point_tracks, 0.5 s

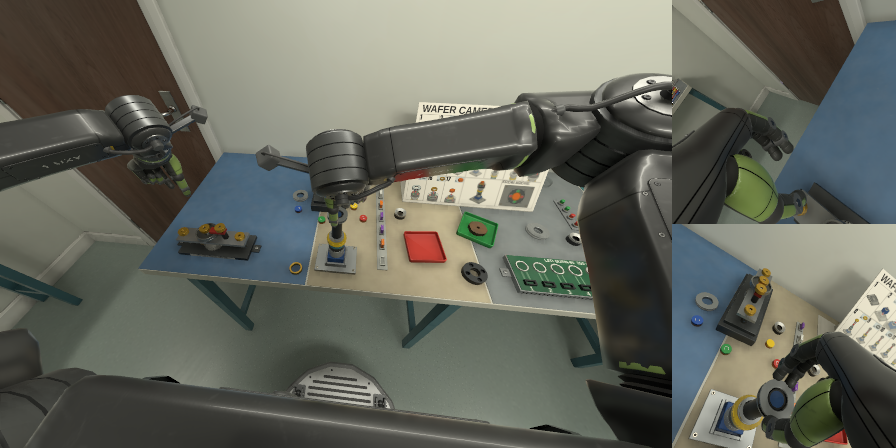R 4 -28 477, -6 62 78, 27 -75 61, 37, tips 15 18 124, 24 69 126, 6 70 125, -10 43 56, -22 42 51. L -389 -93 556, -1 64 77, 81 46 -37, 41, tips 15 -19 124, 24 -74 125, 6 -75 125, -10 -40 66, -22 -39 60. Base. Head 6 50. Camera 545, 0 -64 -77
0: (341.3, 163.2, 0.383)
1: (333.3, 219.7, 0.460)
2: (340.3, 200.8, 0.494)
3: (0.015, 0.018, 0.124)
4: (0.024, 0.069, 0.126)
5: (0.006, 0.070, 0.125)
6: (-0.010, 0.043, 0.056)
7: (-0.022, 0.042, 0.051)
10: (147.4, 141.1, 0.463)
11: (185.1, 190.6, 0.544)
12: (171.8, 180.8, 0.567)
13: (0.015, -0.019, 0.124)
14: (0.024, -0.074, 0.125)
15: (0.006, -0.075, 0.125)
16: (-0.010, -0.040, 0.066)
17: (-0.022, -0.039, 0.060)
base: (0.000, 0.000, 0.000)
head: (0.101, 0.880)

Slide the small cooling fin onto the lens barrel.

0: (338.5, 179.7, 0.412)
1: (334.3, 227.9, 0.493)
2: (339.2, 214.2, 0.518)
3: (0.016, 0.033, 0.122)
4: (0.023, 0.062, 0.124)
5: (0.006, 0.064, 0.123)
6: (-0.010, 0.044, 0.055)
7: (-0.021, 0.041, 0.052)
10: (147.3, 141.2, 0.463)
11: (185.1, 190.5, 0.544)
12: (171.8, 180.9, 0.567)
14: (0.024, -0.075, 0.125)
15: (0.006, -0.076, 0.126)
17: (-0.021, -0.040, 0.059)
